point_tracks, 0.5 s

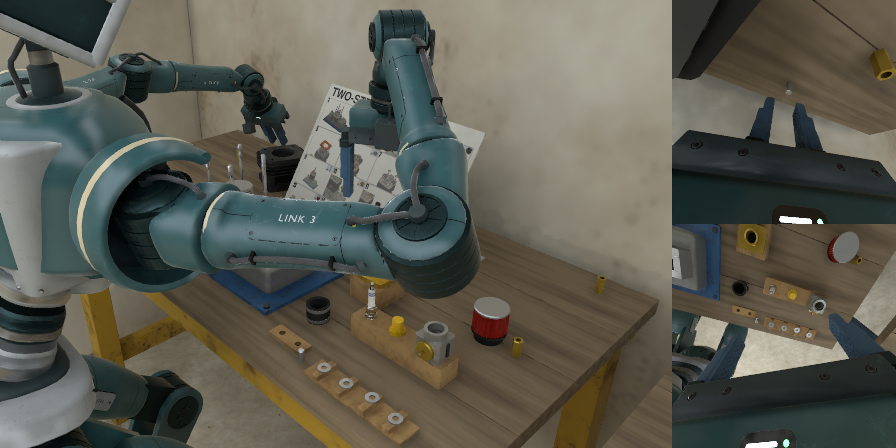R 75 -43 849, -1 88 47, 96 14 -25, 110. L -153 -223 1635, 27 57 78, -85 -24 47, 26. Base. Camera 619, 0 -89 -46
0: (394.5, 106.2, 0.792)
1: (344.3, 185.5, 0.865)
2: (437.5, 197.5, 0.832)
10: (260.4, 105.8, 1.541)
11: (269.9, 136.7, 1.645)
12: (283.9, 139.7, 1.624)
base: (0.000, 0.000, 0.000)

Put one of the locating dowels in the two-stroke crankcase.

0: (395.2, 107.0, 0.793)
1: (345.0, 186.2, 0.865)
2: (438.2, 198.2, 0.833)
10: (260.5, 107.7, 1.544)
11: (270.0, 138.5, 1.648)
12: (284.0, 141.5, 1.627)
